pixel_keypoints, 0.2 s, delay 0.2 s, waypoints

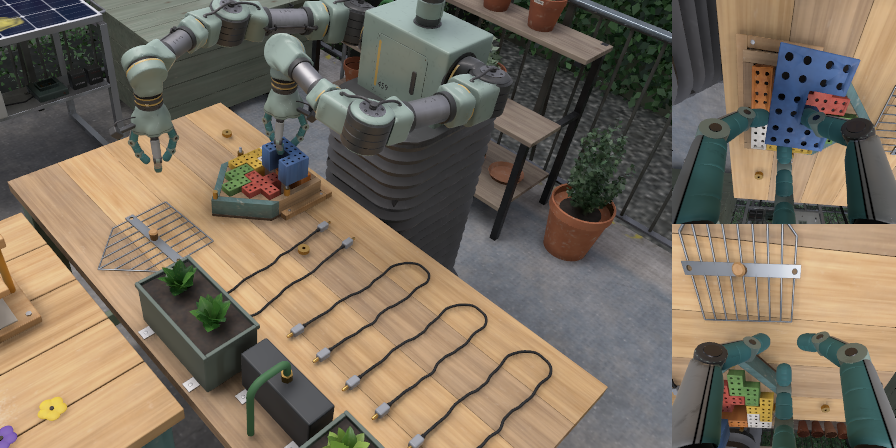R -415 -148 1469, -8 74 66, -31 -65 69, 34, tips 0 -25 146, 21 12 147, -22 13 147. L -129 -197 1545, -7 75 66, -16 65 -75, 37, tips 0 27 147, 22 -12 146, -24 -13 146. Base. Camera 1053, 8 -74 -67

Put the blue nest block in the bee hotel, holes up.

R315338500322416498320393501t500499499i500500500m500500499 L440317520437386523441371516t500490496i491506496m509508496 B501500500
